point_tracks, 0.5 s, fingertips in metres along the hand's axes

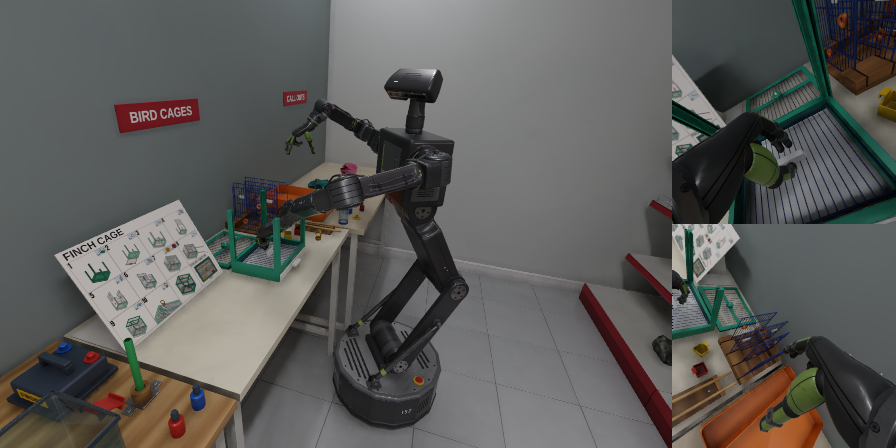R -163 -336 1565, -4 91 41, -97 6 -23, 96, tips 15 -12 123, 23 106 124, 6 106 125, -11 41 83, -22 43 89. L -256 90 1312, -5 83 55, 97 18 -19, 23, tips 15 -28 124, 23 -65 126, 6 -66 125, -10 -40 66, -21 -38 59. Base. Camera 691, 5 -91 -41
0: (299.9, 124.1, 1.516)
1: (312.2, 150.6, 1.579)
2: (287.4, 150.8, 1.552)
3 thumb: (0.015, -0.012, 0.123)
4 index: (0.023, 0.106, 0.124)
5 middle: (0.006, 0.106, 0.125)
6 ring: (-0.011, 0.041, 0.083)
7 little: (-0.022, 0.043, 0.089)
10: (267.4, 220.3, 1.246)
11: (274.4, 247.0, 1.308)
12: (264.3, 244.9, 1.316)
13 thumb: (0.015, -0.028, 0.124)
14 index: (0.023, -0.065, 0.126)
15 middle: (0.006, -0.066, 0.125)
16 ring: (-0.010, -0.040, 0.066)
17 little: (-0.021, -0.038, 0.059)
base: (0.000, 0.000, 0.000)

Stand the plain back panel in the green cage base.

0: (299.7, 124.2, 1.516)
1: (310.5, 150.7, 1.578)
2: (288.5, 150.8, 1.553)
3 thumb: (0.015, 0.000, 0.124)
4 index: (0.023, 0.091, 0.125)
5 middle: (0.006, 0.094, 0.125)
6 ring: (-0.010, 0.040, 0.066)
7 little: (-0.021, 0.039, 0.060)
10: (267.2, 216.6, 1.240)
11: (274.3, 243.7, 1.302)
12: (264.1, 241.6, 1.310)
14 index: (0.024, -0.065, 0.126)
17 little: (-0.021, -0.039, 0.059)
